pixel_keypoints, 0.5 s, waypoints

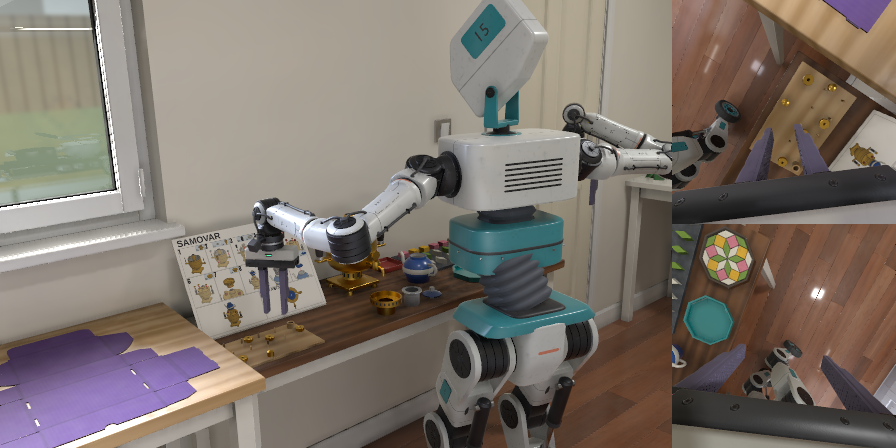R 717 -79 1907, 4 97 25, 80 13 -59, 128. L -155 218 1597, 4 97 25, -97 -2 24, 36. Base. Camera 730, -4 -97 -25

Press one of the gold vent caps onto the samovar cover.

R732403500 L429588486422653486443656486 B500500500
